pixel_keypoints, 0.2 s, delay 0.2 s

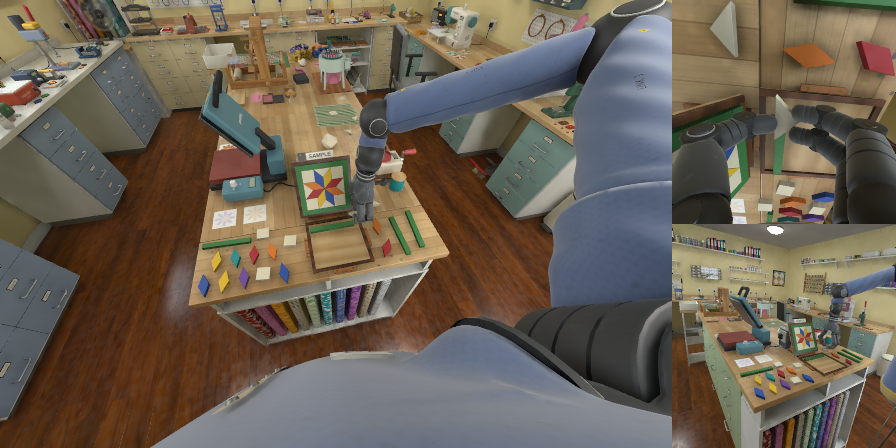R 79 -39 834, -6 61 79, 24 78 -58, 15, tips 0 -20 159, 15 18 160, -15 17 160. Base. Head -12 52. Camera 712, 0 -61 -80

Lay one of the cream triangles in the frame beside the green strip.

R503469498500499493500505503t500503499i500498499m500497498 B500500499
